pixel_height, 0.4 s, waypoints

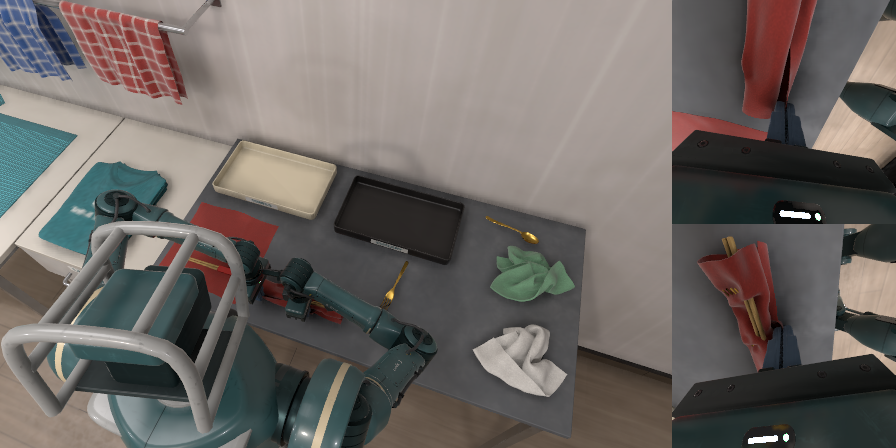R -110 1100 460, 1 100 0, -27 0 -96, 2. L -238 1099 507, 0 100 0, -34 0 -94, 2. Base. Camera 1122, -2 83 56, 100 3 0

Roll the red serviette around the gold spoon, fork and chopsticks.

R303304058500500500501 L256289058500500500501 B500500500
